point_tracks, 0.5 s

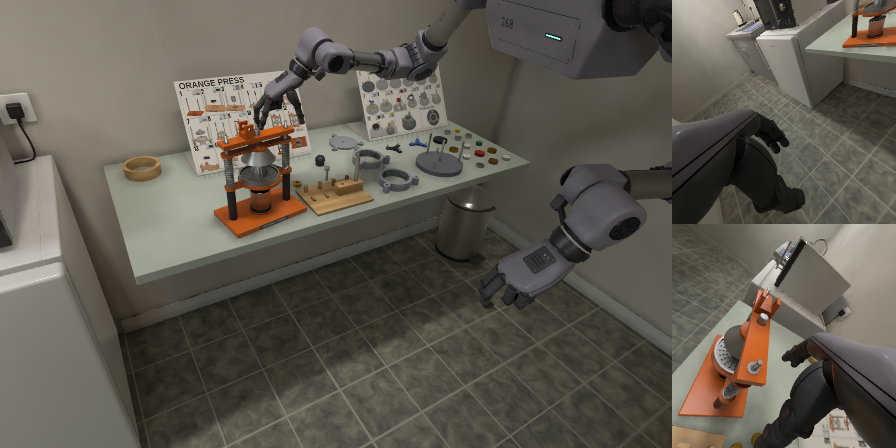R -153 -283 1163, -4 79 61, -96 14 -25, 96, tips 15 -12 123, 26 104 125, 5 106 126, -11 41 66, -27 38 60. L 312 128 766, 2 68 73, 97 -20 16, 59, tips 15 -9 124, 24 -84 125, 5 -84 126, -11 -40 66, -27 -37 60. Base. Camera 1479, 6 -81 -58
0: (278.0, 78.1, 1.089)
1: (300.3, 119.6, 1.177)
2: (259.0, 123.1, 1.148)
3: (0.015, -0.012, 0.123)
4: (0.026, 0.104, 0.125)
5: (0.005, 0.106, 0.126)
6: (-0.011, 0.041, 0.066)
7: (-0.027, 0.038, 0.060)
10: (525.9, 251.3, 0.678)
11: (524.6, 288.1, 0.772)
12: (485.6, 297.8, 0.759)
13: (0.015, -0.009, 0.124)
14: (0.024, -0.084, 0.125)
15: (0.005, -0.084, 0.126)
16: (-0.011, -0.040, 0.066)
17: (-0.027, -0.037, 0.060)
base: (0.000, 0.000, 0.000)

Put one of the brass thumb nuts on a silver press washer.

0: (283.3, 98.9, 1.142)
1: (299.6, 137.3, 1.228)
2: (269.4, 141.2, 1.200)
3: (0.015, 0.008, 0.125)
4: (0.025, 0.092, 0.126)
5: (0.005, 0.090, 0.126)
7: (-0.027, 0.037, 0.060)
13: (0.015, -0.010, 0.124)
16: (-0.012, -0.041, 0.065)
17: (-0.027, -0.037, 0.059)
